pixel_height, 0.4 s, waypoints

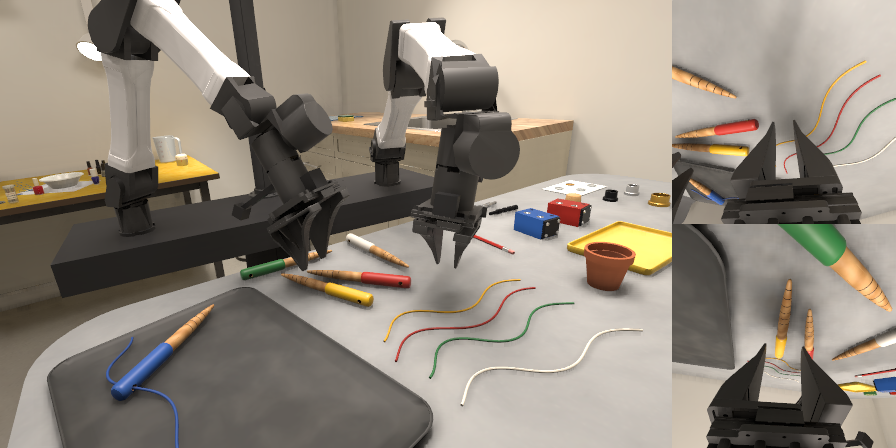R -56 257 554, 43 85 -30, 56 0 83, 47. L 155 262 531, -14 99 -8, 88 9 -47, 24. Camera 312, -2 34 94, 100 6 0

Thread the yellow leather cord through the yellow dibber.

R310257055500500500499 L478255050485543514500
